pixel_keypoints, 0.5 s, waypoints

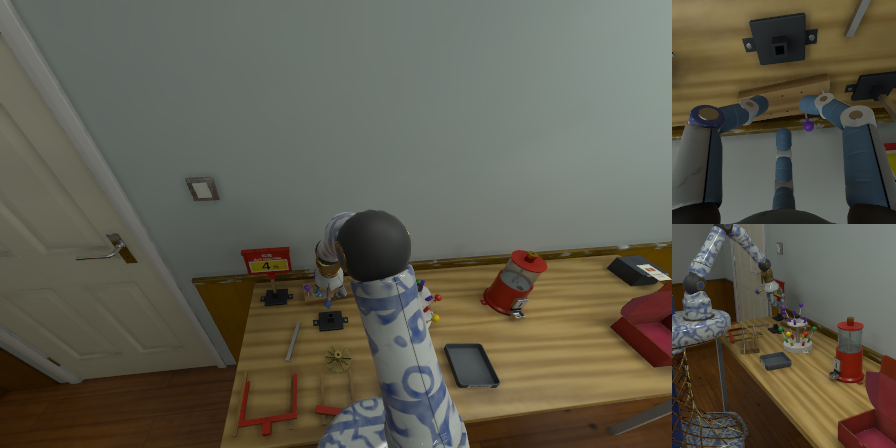R -23 228 826, -2 62 78, -86 -41 31, 37, tips 0 -27 147, 23 13 147, -23 13 146. Base. Camera 846, 0 -80 -59

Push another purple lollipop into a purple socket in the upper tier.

R473563615476592603466582594t500500500i500500500m500500500
